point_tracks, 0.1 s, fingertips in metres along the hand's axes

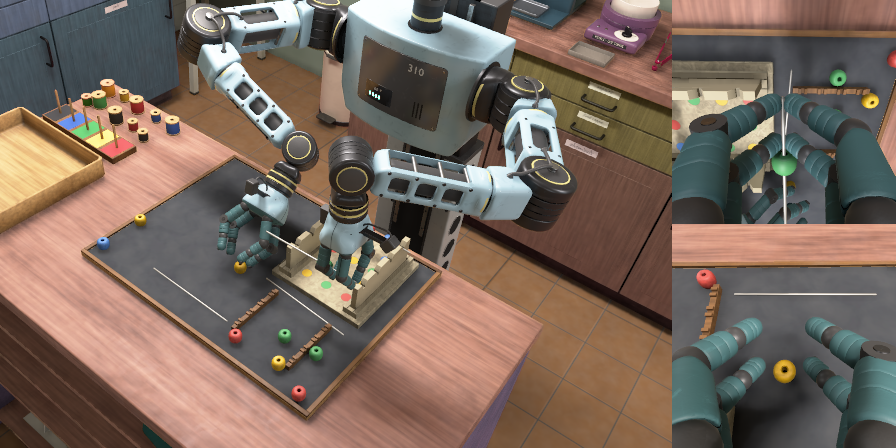R -181 52 1242, -52 85 -8, -79 -45 40, 32, tips 19 -24 131, 19 24 131, -19 24 131, -19 -24 131. L 14 84 1114, -4 76 65, -60 50 -62, 0, tips 19 7 131, 19 -9 131, -19 -8 131, -19 7 131. Base. Camera 949, 8 -74 -67
0: (271.2, 196.0, 1.251)
1: (247.1, 257.7, 1.231)
2: (226.4, 244.5, 1.252)
3 thumb: (0.019, -0.024, 0.131)
4 index: (0.019, 0.024, 0.131)
5 middle: (-0.019, 0.024, 0.131)
6 ring: (-0.019, -0.024, 0.131)
10: (346.8, 218.2, 1.036)
11: (339.9, 277.1, 1.108)
12: (347.0, 270.5, 1.120)
13 thumb: (0.019, 0.007, 0.131)
14 index: (0.019, -0.009, 0.131)
15 middle: (-0.019, -0.008, 0.131)
16 ring: (-0.019, 0.007, 0.131)
base: (0.000, 0.000, 0.000)

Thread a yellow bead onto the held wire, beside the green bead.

0: (271.0, 195.8, 1.251)
1: (246.9, 257.6, 1.231)
2: (226.2, 244.4, 1.252)
10: (346.8, 218.2, 1.036)
11: (339.8, 277.1, 1.108)
12: (347.0, 270.4, 1.120)
13 thumb: (0.019, 0.003, 0.129)
14 index: (0.019, -0.003, 0.128)
15 middle: (-0.019, -0.002, 0.129)
16 ring: (-0.019, 0.002, 0.128)
